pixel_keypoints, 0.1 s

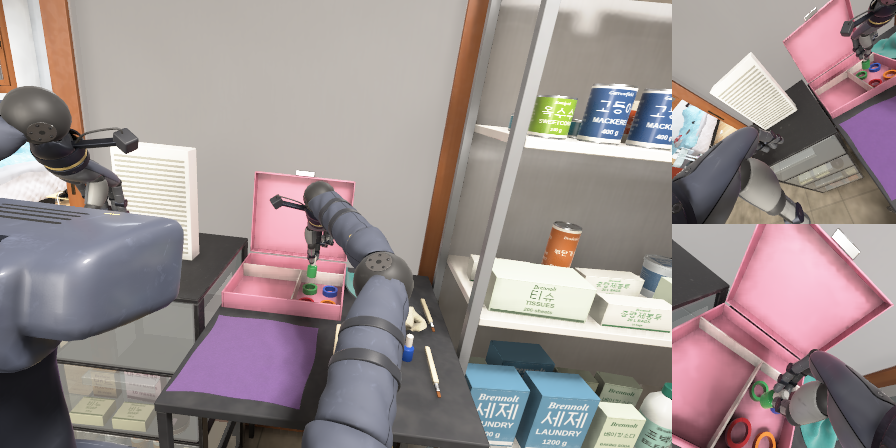R -63 90 997, -9 94 32, 6 -31 95, 6, tips 16 36 124, 23 55 125, 6 59 125, -10 43 56, -22 42 50. L -401 7 650, -9 94 33, 7 34 -94, 96, tips 15 12 123, 21 -106 124, 4 -106 125, -13 -107 122, -28 -104 102. Base. Camera 545, 9 -94 -33

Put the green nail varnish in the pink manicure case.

R478491527474554532475549524t500513496i499497499m500492496r500500500l501500500 L263403500
